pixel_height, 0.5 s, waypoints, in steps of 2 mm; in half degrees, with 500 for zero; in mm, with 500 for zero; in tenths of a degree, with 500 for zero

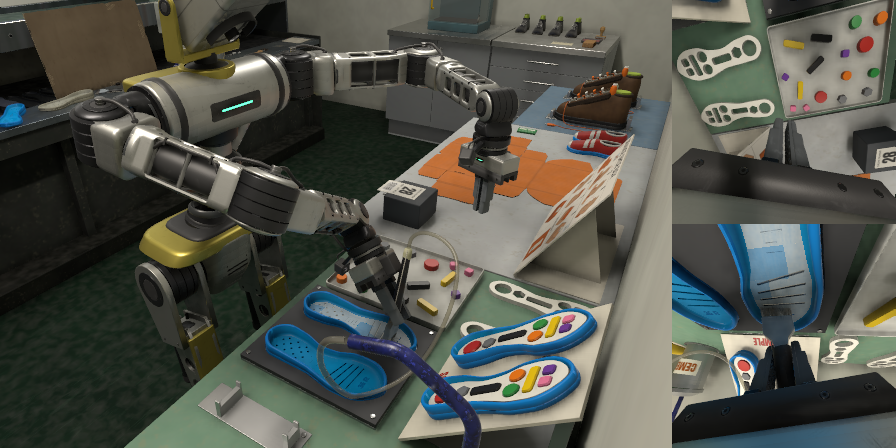R 117 636 737, 45 73 -52, 51 26 82, 21. L 293 496 912, 0 100 -1, -54 1 84, 5. Base. Camera 1512, 0 51 86, 100 1 0

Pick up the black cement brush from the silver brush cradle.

R353293436509501512479 L480205508500500500502 B500500500
